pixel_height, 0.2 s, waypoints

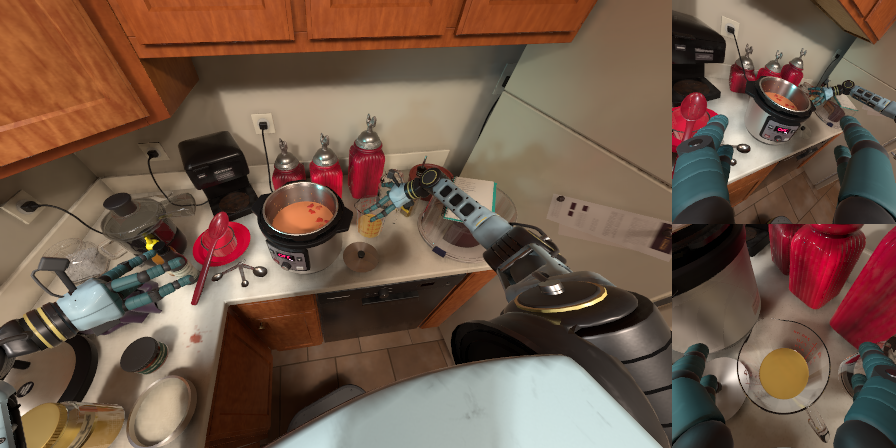R 151 570 596, -63 69 35, 49 0 87, 112, tips 19 -81 122, 19 81 122, -19 81 122, -19 -81 122. L -327 380 218, 53 30 80, 83 -41 -39, 112, tips 19 66 131, 19 -66 131, -19 -66 131, -19 66 131. Base. Head -25 49. Camera 730, 0 76 65, 100 0 0

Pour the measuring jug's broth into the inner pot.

R373206129500501501500t500501499i500500500m500500500r500500500 L165266349500500500500 B500500500
